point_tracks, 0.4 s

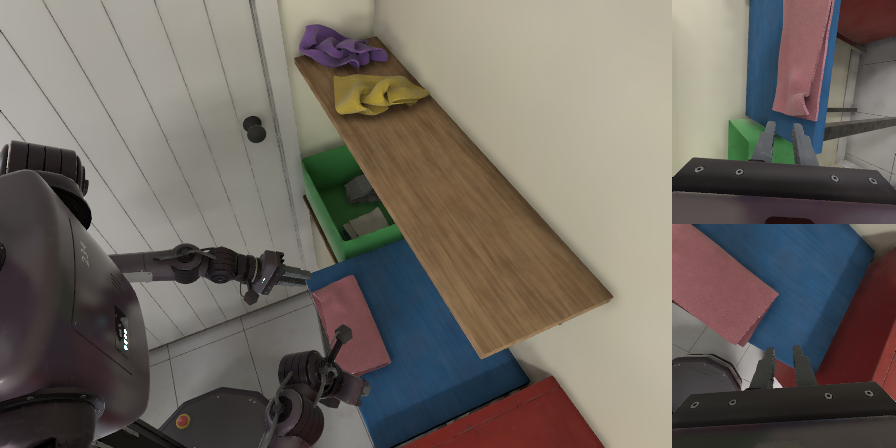R 46 335 883, 49 41 77, 78 18 -59, 22. L -82 137 1074, 87 21 45, -46 68 57, 22. Base. Camera 1800, -5 -61 -79
0: (328.1, 378.5, 0.790)
1: (349.2, 381.8, 0.895)
2: (365.9, 390.1, 0.870)
10: (256.6, 270.2, 1.019)
11: (298.8, 282.8, 1.086)
12: (305.7, 272.6, 1.062)
base: (0.000, 0.000, 0.000)

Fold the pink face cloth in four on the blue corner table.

0: (338.0, 370.2, 0.788)
1: (353.1, 375.8, 0.895)
2: (368.5, 388.5, 0.870)
10: (250.8, 272.6, 1.010)
11: (294.0, 283.1, 1.078)
12: (300.6, 272.9, 1.054)
